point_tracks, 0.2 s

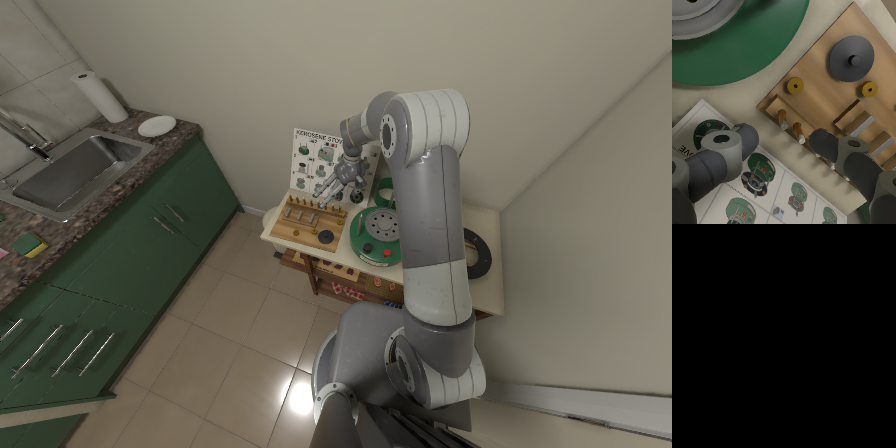R 46 -122 912, -5 58 82, -91 30 -27, 40, tips 0 -32 176, 30 124 157, 0 31 178, -30 125 157. Base. Camera 1709, 0 -54 -84
0: (349.1, 170.4, 0.814)
1: (352.7, 191.1, 0.920)
2: (339.5, 195.0, 0.904)
3: (0.000, -0.032, 0.176)
4: (0.030, 0.124, 0.157)
5: (0.000, 0.031, 0.178)
6: (-0.030, 0.125, 0.157)
base: (0.000, 0.000, 0.000)

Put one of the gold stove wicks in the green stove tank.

0: (343.4, 174.8, 0.868)
1: (346.9, 193.2, 0.976)
2: (334.9, 197.7, 0.957)
5: (0.000, 0.030, 0.178)
6: (-0.030, 0.124, 0.157)
